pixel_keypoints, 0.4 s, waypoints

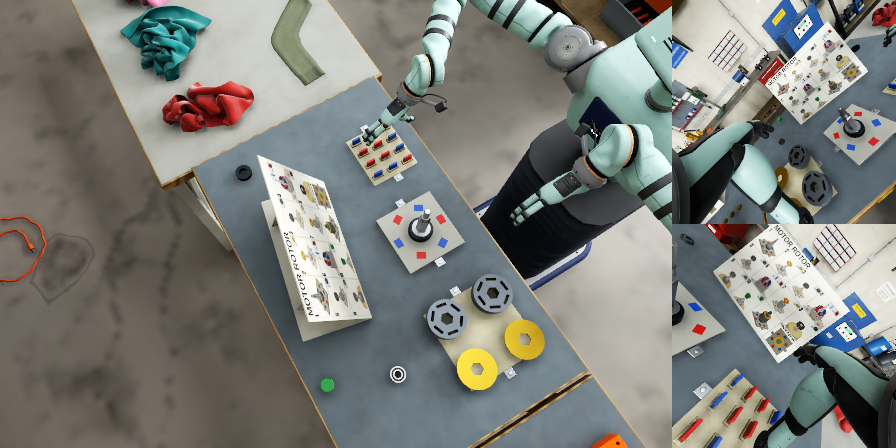R 144 -245 1271, 4 34 94, -87 47 -14, 81, tips 12 -31 90, 18 109 90, 3 110 92. L 428 -41 999, 4 34 94, 86 -48 14, 81, tips 13 31 89, 18 -110 90, 3 -111 91. Base. Camera 1279, -4 -34 -94

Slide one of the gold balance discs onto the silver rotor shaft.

R551320500t501499499i500501500m500501499 L721446508718465506679497507t500497504i500504503m500506504 B500500500
